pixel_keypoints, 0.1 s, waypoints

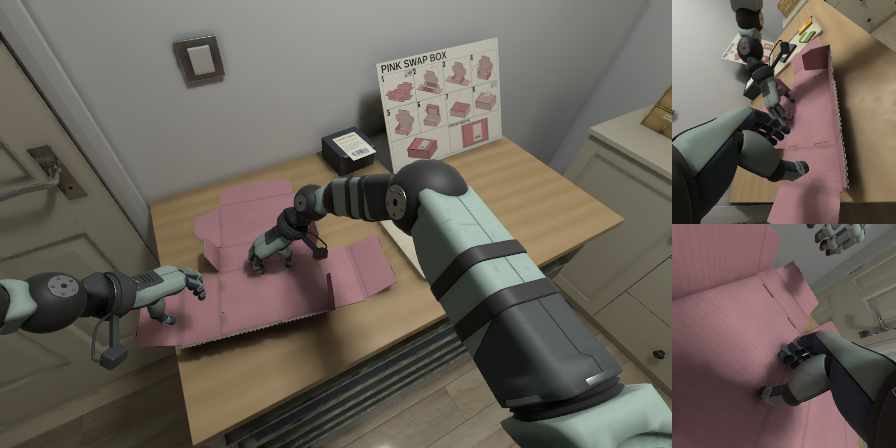R -140 95 742, -2 62 78, -97 17 -16, 46, tips 14 8 105, 18 67 105, 4 68 105, -11 69 102. L -258 141 566, 5 61 79, -61 65 -46, 44, tips 12 -11 105, 18 -68 106, 3 -68 105, -10 -68 102. Base. Head -14 49. Camera 636, 0 -66 -75

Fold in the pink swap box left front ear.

R432520515452562511426570513t499504501i500501500m500500500r500500500 L316609463337678469363633471t500500500i500500500m500500500 B500501500 E505500
